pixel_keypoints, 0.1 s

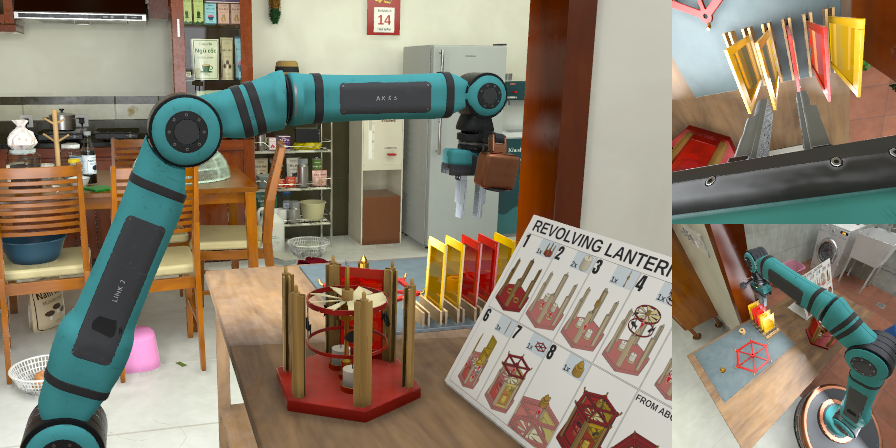R 258 -24 1402, -5 98 20, 96 -1 28, 26. Camera 491, 1 -98 -21

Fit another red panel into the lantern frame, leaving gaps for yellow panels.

R640410513624500514644500513
